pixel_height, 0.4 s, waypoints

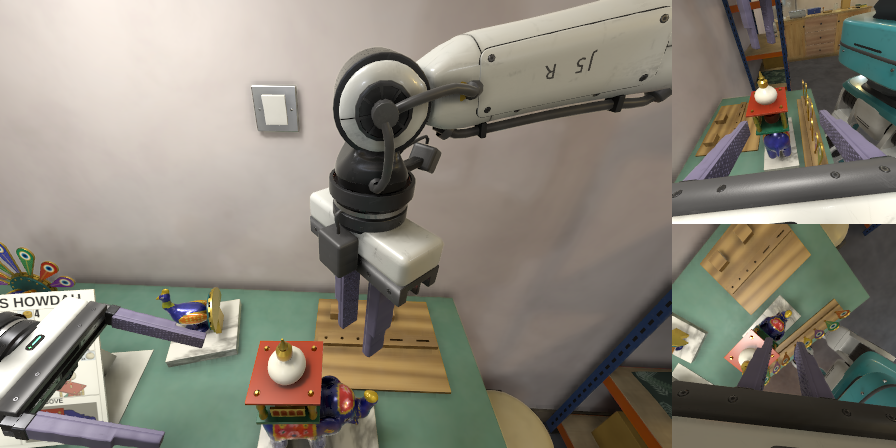R 29 300 215, 0 100 0, 59 0 -81, 36. L -201 367 186, 91 41 0, 0 0 -100, 110. Base. Camera 633, 0 56 83, 100 0 0

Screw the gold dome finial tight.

done
